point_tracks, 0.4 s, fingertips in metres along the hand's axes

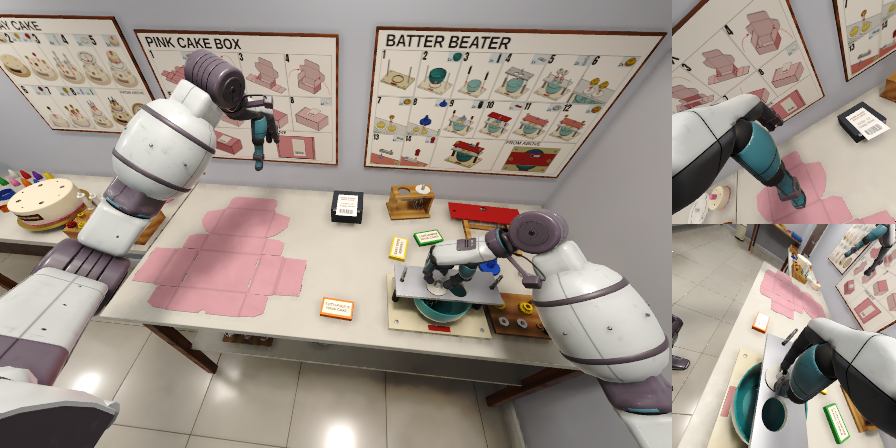R 269 147 676, -2 69 73, -93 -28 24, 9, tips 21 37 153, 23 80 155, 9 54 89. L -199 -211 746, 0 68 73, -12 72 -68, 119, tips 21 13 152, 30 -130 154, 6 -130 154. Base. Camera 748, 0 -68 -73
0: (455.0, 251.8, 0.588)
1: (444.6, 281.6, 0.672)
2: (433.0, 277.9, 0.679)
3 thumb: (0.021, 0.037, 0.153)
4 index: (0.023, 0.080, 0.155)
5 middle: (0.009, 0.054, 0.089)
10: (256.4, 107.0, 0.659)
11: (257.8, 163.0, 0.699)
12: (272.4, 137.1, 0.794)
13 thumb: (0.021, 0.013, 0.152)
14 index: (0.030, -0.130, 0.154)
15 middle: (0.006, -0.130, 0.154)
base: (0.000, 0.000, 0.000)

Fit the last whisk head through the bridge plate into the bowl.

0: (455.8, 250.4, 0.585)
1: (445.2, 280.6, 0.668)
2: (433.6, 276.9, 0.675)
4 index: (0.023, 0.078, 0.155)
5 middle: (0.009, 0.055, 0.093)
10: (256.2, 107.0, 0.659)
11: (257.7, 163.0, 0.699)
12: (272.3, 137.1, 0.794)
